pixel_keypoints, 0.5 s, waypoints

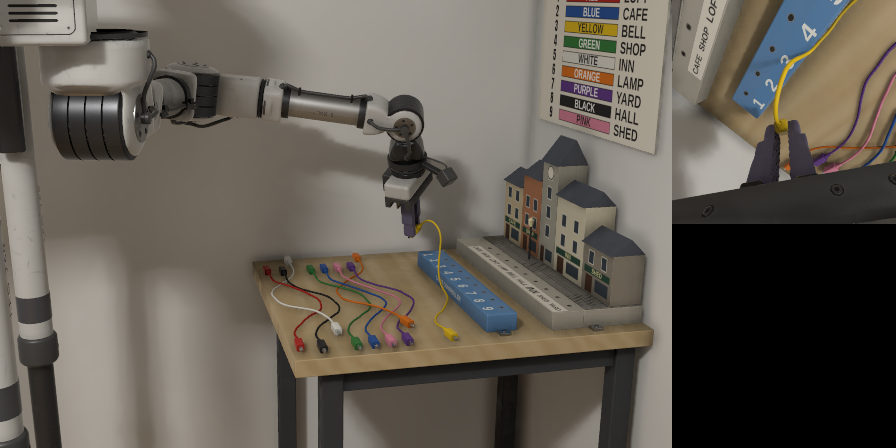R 140 5 1623, 10 83 55, -45 53 -72, 11. Base. Camera 517, 0 -97 -25

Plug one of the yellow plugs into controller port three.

R571417494594498481594505483
